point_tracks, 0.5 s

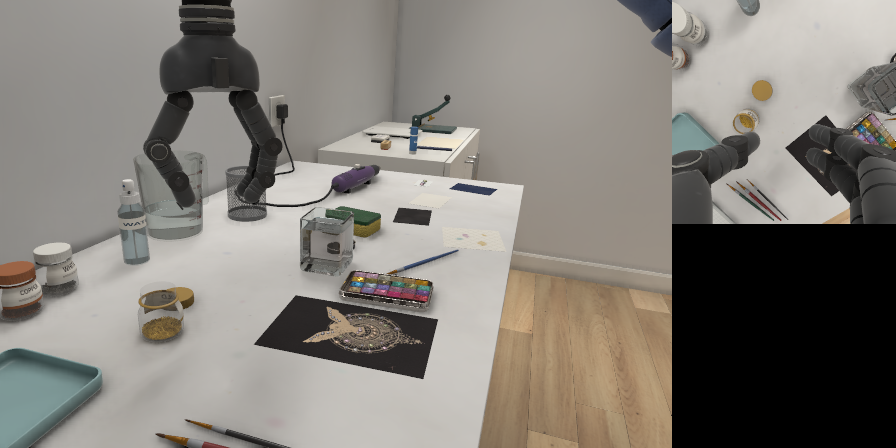R -146 -45 621, -2 95 32, 89 -14 44, 56, tips 0 -40 177, 15 39 178, -15 39 178. Camera 338, 2 -94 -33
0: (210.6, 85.9, 0.582)
1: (185.5, 190.0, 0.604)
2: (246.6, 183.6, 0.638)
3: (0.000, -0.040, 0.177)
4: (0.015, 0.039, 0.178)
5: (-0.015, 0.039, 0.178)

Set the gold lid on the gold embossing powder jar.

0: (167.5, 110.1, 0.607)
1: (145.6, 210.3, 0.624)
2: (203.7, 200.9, 0.667)
